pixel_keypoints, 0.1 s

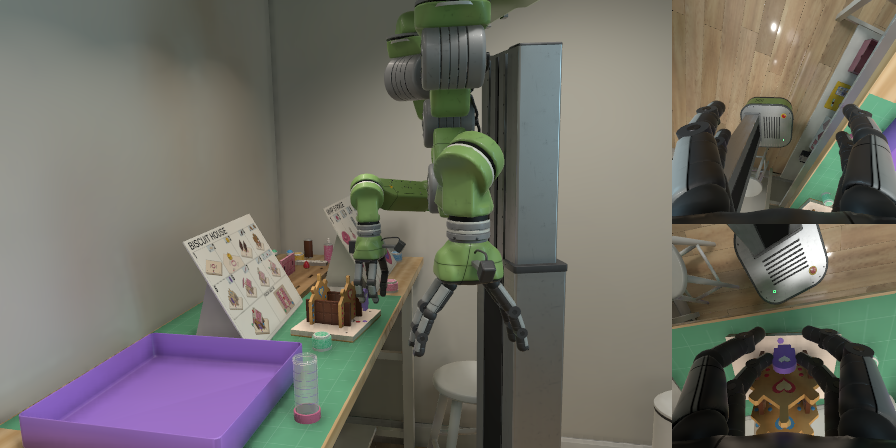R 90 174 1424, 6 99 15, -38 16 -91, 40, tips 18 -28 147, 18 28 146, -18 21 149, -18 -21 149. L 190 168 830, 3 99 17, -100 4 -5, 126, tips 18 74 147, 18 -74 147, -18 -74 147, -18 74 147. Base. Camera 496, -3 -99 -16

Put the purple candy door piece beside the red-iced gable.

R531541503538607500531616505i500499500m500494499r500505499 L630551499 B500500500
